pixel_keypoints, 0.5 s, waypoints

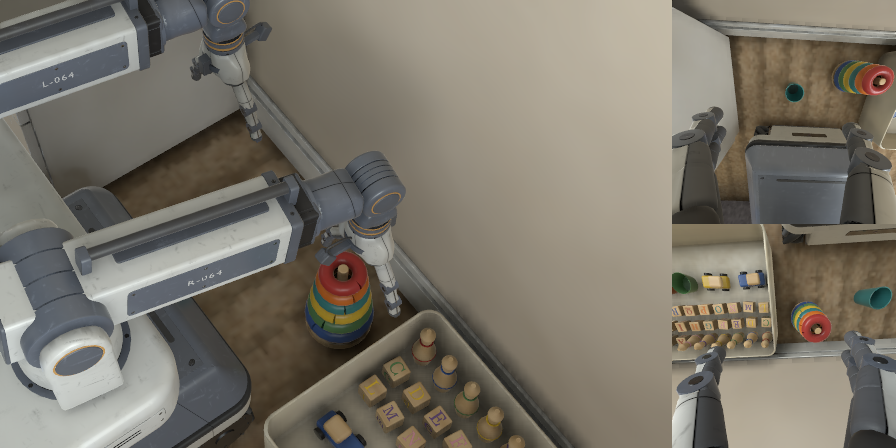R 40 69 1654, -4 50 87, -60 -71 38, 126, tips 0 -75 146, 12 74 147, -12 74 147. L -169 -194 1757, -4 50 87, 60 71 -38, 126, tips 0 75 145, 12 -74 147, -12 -74 147. Camera 1841, 4 -50 -87

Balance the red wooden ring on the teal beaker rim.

R537508503546624505503501503 L391241501
